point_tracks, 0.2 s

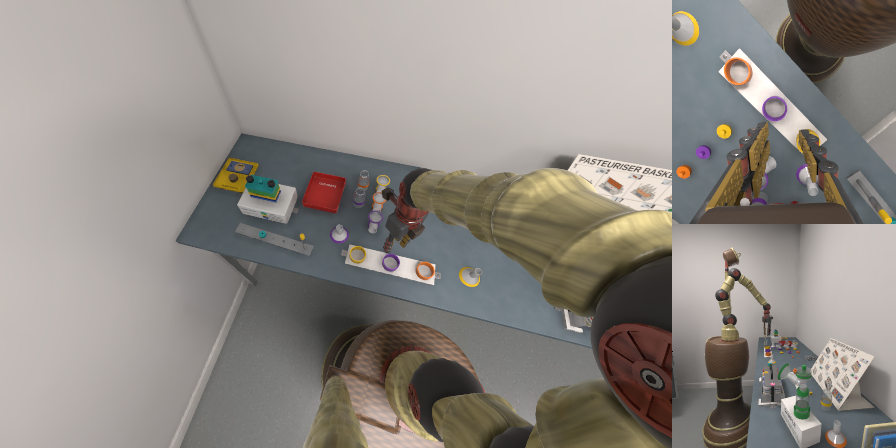R 177 59 747, 1 47 88, -83 50 -26, 40. Base. Camera 892, 0 -47 -88
0: (402.6, 224.0, 0.642)
1: (401.1, 237.6, 0.755)
2: (385.9, 247.9, 0.740)
base: (0.000, 0.000, 0.000)

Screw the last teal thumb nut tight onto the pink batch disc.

0: (380.2, 218.2, 0.648)
1: (381.0, 232.0, 0.763)
2: (366.7, 243.4, 0.745)
